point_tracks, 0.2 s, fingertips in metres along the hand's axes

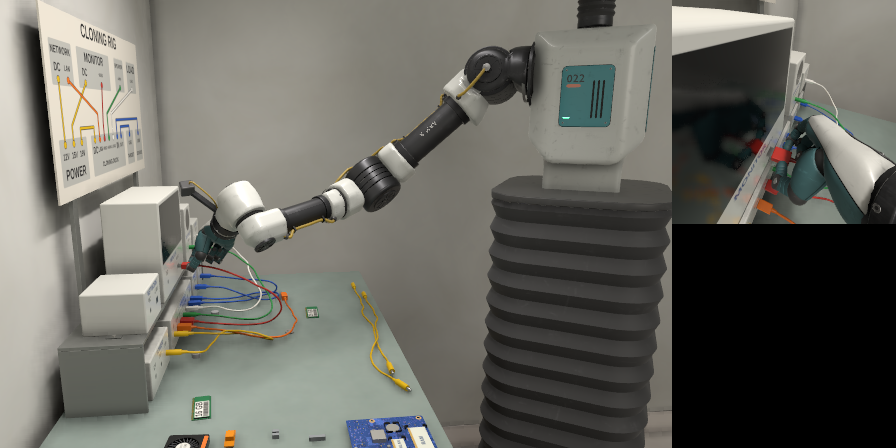R -311 96 1140, -51 85 12, -16 -23 96, 7, tips 18 31 107, 18 62 108, 7 45 62, -10 43 55, -22 42 51. Base. Camera 470, 0 -98 -21
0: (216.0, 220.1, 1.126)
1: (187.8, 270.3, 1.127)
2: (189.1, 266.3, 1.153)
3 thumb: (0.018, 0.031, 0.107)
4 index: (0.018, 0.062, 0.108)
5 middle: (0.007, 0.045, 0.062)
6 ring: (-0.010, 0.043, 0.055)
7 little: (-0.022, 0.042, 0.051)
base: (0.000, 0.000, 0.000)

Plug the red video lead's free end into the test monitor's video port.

0: (215.3, 219.9, 1.125)
1: (187.2, 269.5, 1.129)
2: (188.1, 266.6, 1.148)
3 thumb: (0.019, 0.043, 0.101)
4 index: (0.020, 0.049, 0.101)
7 little: (-0.022, 0.041, 0.051)
